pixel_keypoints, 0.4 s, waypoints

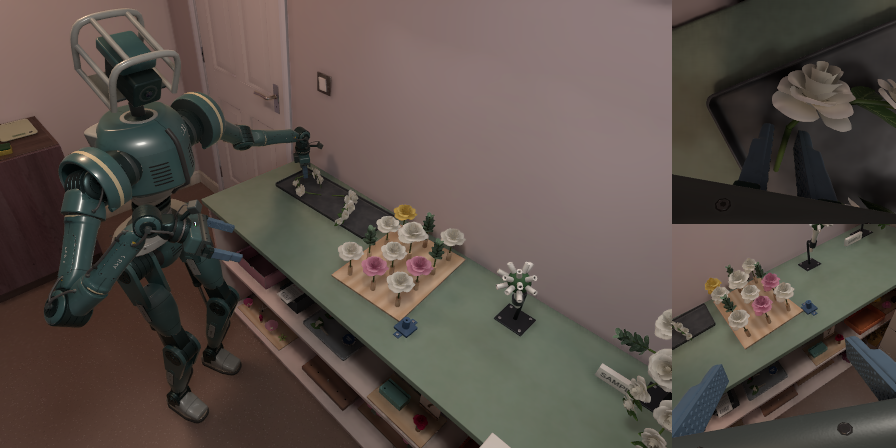R -260 46 1128, 80 25 55, 33 59 -74, 110. L -145 -236 2123, 3 76 65, 19 64 -75, 20. Base. Camera 1147, 2 -79 -61

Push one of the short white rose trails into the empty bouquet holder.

R350508500 L466392500469426503468423496 B500500500
